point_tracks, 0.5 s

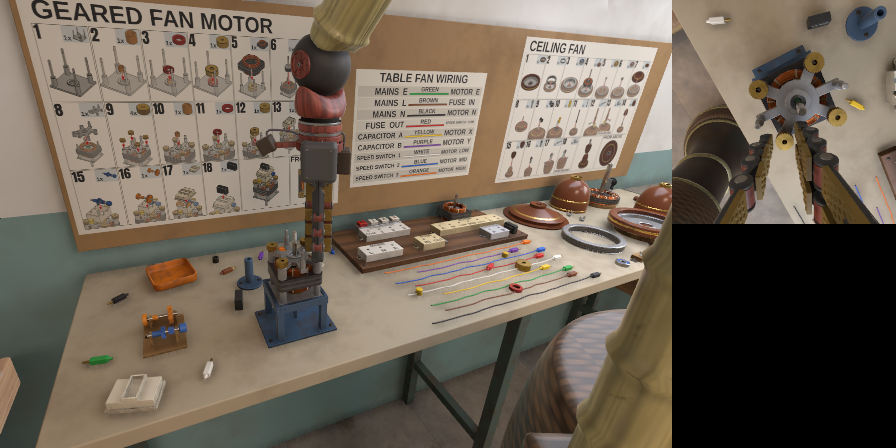R -30 35 620, -3 91 41, -2 -41 91, 24. Camera 459, 4 -91 -41
0: (318.1, 174.9, 0.571)
1: (316.6, 250.3, 0.599)
2: (317.3, 238.2, 0.640)

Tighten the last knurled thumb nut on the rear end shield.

0: (318.4, 174.8, 0.571)
1: (328.2, 247.7, 0.610)
2: (306.5, 240.5, 0.631)
